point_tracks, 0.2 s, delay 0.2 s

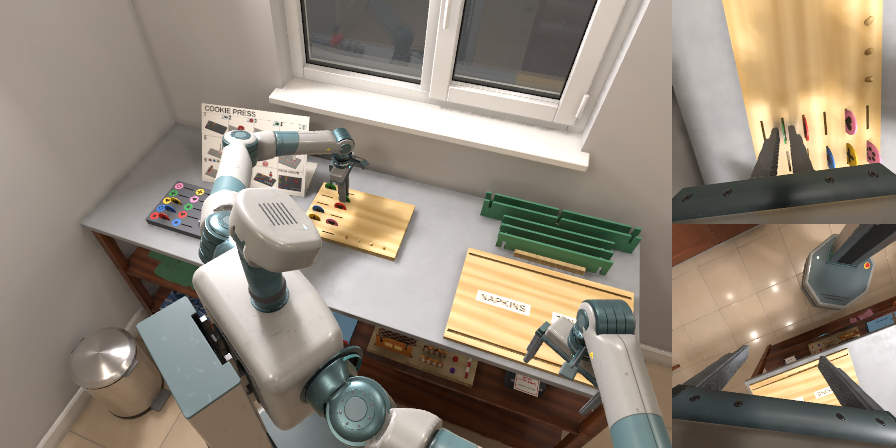R 460 328 1002, 4 64 77, -60 -60 53, 128. L 29 -101 1758, 4 64 77, -37 72 -58, 17. Base. Camera 1330, -4 -64 -77
0: (575.8, 355.6, 0.910)
1: (587.3, 408.8, 0.963)
2: (527.0, 354.1, 1.041)
10: (341.9, 171.6, 1.667)
11: (341.1, 198.9, 1.747)
12: (344.8, 191.8, 1.769)
base: (0.000, 0.000, 0.000)

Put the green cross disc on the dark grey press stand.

0: (575.9, 355.7, 0.910)
1: (587.4, 409.0, 0.963)
2: (527.1, 354.2, 1.041)
10: (342.0, 171.6, 1.666)
11: (342.1, 197.3, 1.752)
12: (344.1, 193.5, 1.764)
